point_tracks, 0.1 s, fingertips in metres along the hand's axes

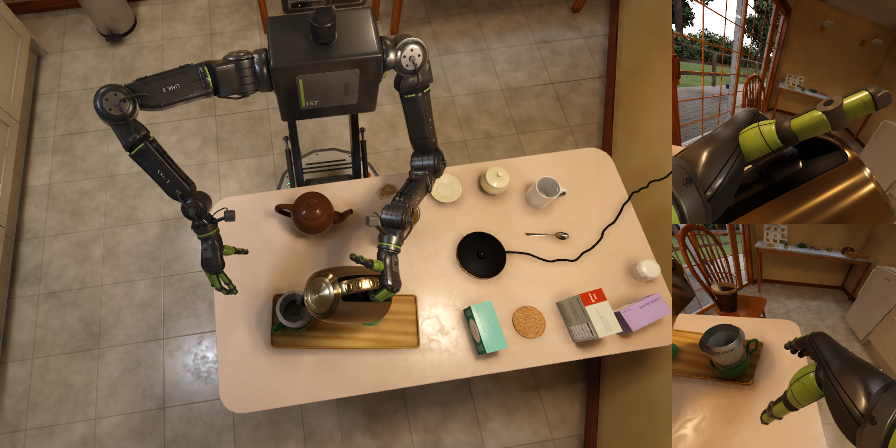R -272 132 1196, 48 43 76, -21 90 -38, 96, tips 15 -12 123, 21 106 124, 4 106 125, -13 107 122, -28 104 102. L 67 190 1060, -65 71 27, -50 -66 56, 18, tips 123 -5 34, 21 -36 69, 5 -39 65, -10 -37 59, -24 -42 64. Base. Camera 1335, -1 -35 -94
0: (207.5, 253.8, 1.104)
1: (243.8, 250.8, 1.218)
2: (231.5, 289.9, 1.174)
3 thumb: (0.015, -0.012, 0.123)
4 index: (0.021, 0.106, 0.124)
5 middle: (0.004, 0.106, 0.125)
6 ring: (-0.013, 0.107, 0.122)
7 little: (-0.028, 0.104, 0.102)
10: (395.1, 266.2, 1.028)
11: (358.0, 293.6, 1.071)
12: (366.1, 305.1, 1.050)
13 thumb: (0.123, -0.005, 0.034)
14 index: (0.021, -0.036, 0.069)
15 middle: (0.005, -0.039, 0.065)
16 ring: (-0.010, -0.037, 0.059)
17 little: (-0.024, -0.042, 0.064)
base: (0.000, 0.000, 0.000)

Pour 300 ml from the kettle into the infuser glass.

0: (207.4, 253.7, 1.104)
1: (243.7, 250.7, 1.218)
2: (231.4, 289.8, 1.174)
10: (396.1, 266.0, 1.023)
11: (358.0, 292.2, 1.068)
12: (367.1, 305.4, 1.045)
13 thumb: (0.123, -0.004, 0.034)
14 index: (0.022, -0.039, 0.062)
15 middle: (0.007, -0.045, 0.066)
16 ring: (-0.011, -0.041, 0.060)
17 little: (-0.023, -0.042, 0.063)
